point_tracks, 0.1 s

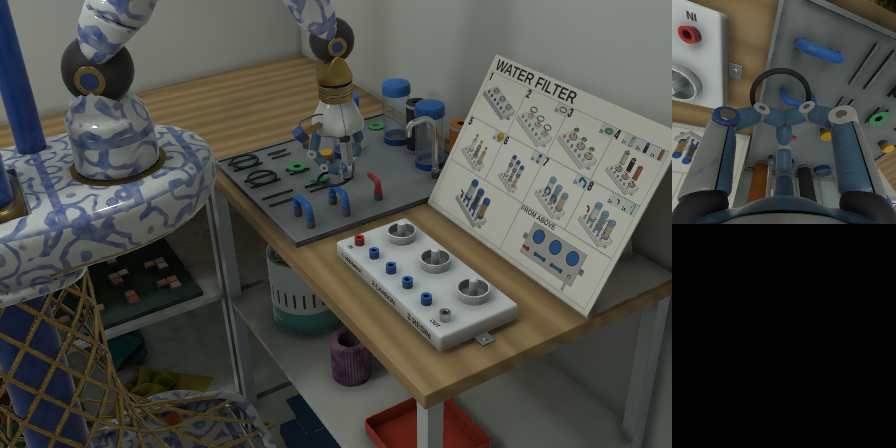R 10 -91 1461, 7 83 55, -28 -51 81, 2, tips 0 -7 133, 8 3 133, -10 6 133. Base. Camera 782, -6 -85 -52
0: (336.2, 112.0, 1.396)
1: (342.5, 175.2, 1.452)
2: (339.1, 169.6, 1.470)
3: (0.000, -0.007, 0.133)
4: (0.008, 0.003, 0.133)
5: (-0.010, 0.006, 0.133)
base: (0.000, 0.000, 0.000)

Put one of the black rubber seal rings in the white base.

0: (358.9, 118.9, 1.364)
1: (365.2, 182.7, 1.422)
2: (361.8, 177.4, 1.438)
3: (0.000, -0.004, 0.131)
4: (0.003, 0.002, 0.131)
5: (-0.005, 0.003, 0.130)
